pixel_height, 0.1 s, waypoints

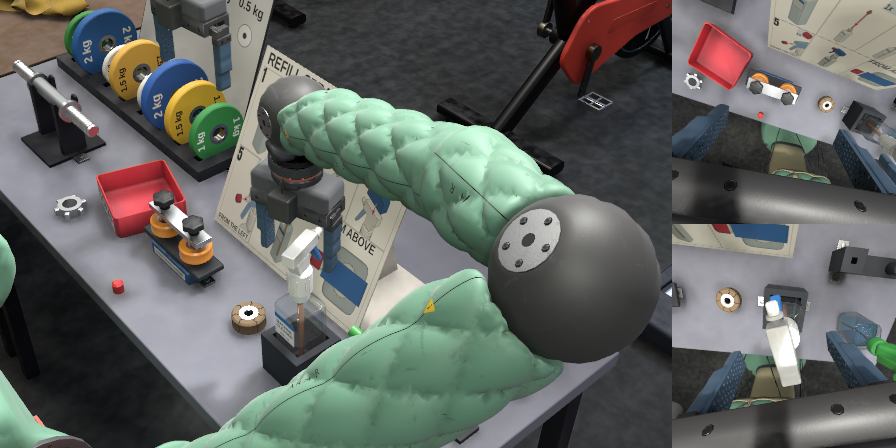R -41 792 904, 0 100 0, 86 0 -50, 85. L -196 669 1158, 0 100 0, 74 0 -67, 110. Camera 1028, 1 64 77, 100 -1 0

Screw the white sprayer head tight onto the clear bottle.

R298247237500499500505 L194065360500500500500
